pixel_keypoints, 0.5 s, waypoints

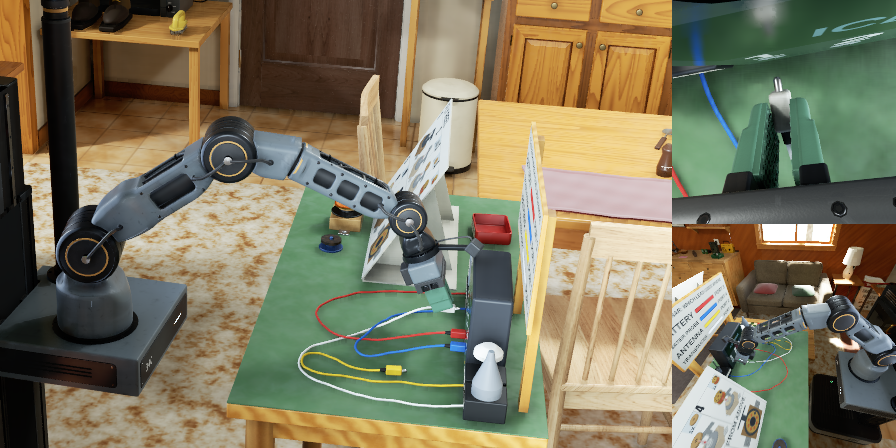R 197 144 2092, 37 86 34, -12 41 -90, 13. Base. Camera 1056, 5 -91 -42

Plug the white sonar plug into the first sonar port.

R593533499613611497614619502 B500500500
